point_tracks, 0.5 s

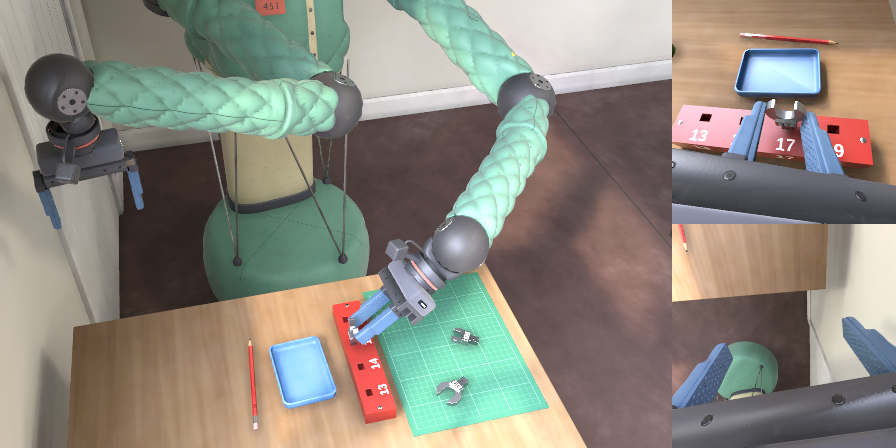R -357 -22 1063, 0 74 67, -93 25 -27, 110. L 39 166 1141, -75 65 14, -22 -44 87, 36. Camera 945, 0 -74 -67
0: (76.9, 142.6, 0.982)
1: (140.2, 197.9, 1.080)
2: (51.5, 218.9, 1.045)
10: (416.7, 279.0, 1.125)
11: (355.3, 316.8, 1.166)
12: (363.8, 336.4, 1.117)

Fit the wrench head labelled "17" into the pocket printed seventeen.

0: (77.0, 142.5, 0.982)
1: (140.3, 197.8, 1.080)
2: (51.6, 218.9, 1.045)
10: (416.3, 283.8, 1.130)
11: (355.9, 322.7, 1.168)
12: (363.5, 339.8, 1.127)
